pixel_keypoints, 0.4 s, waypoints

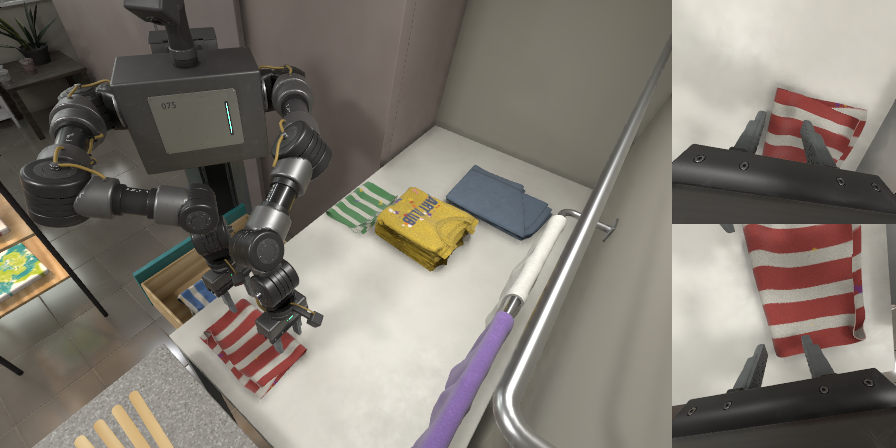R -237 190 896, 16 79 59, -63 54 -56, 49. L -111 267 830, 4 74 67, -63 54 -56, 49. Base. Camera 1649, 4 -70 -72

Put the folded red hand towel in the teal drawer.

R391569520417606519397633519 L445632523442692521462660521 B500500500
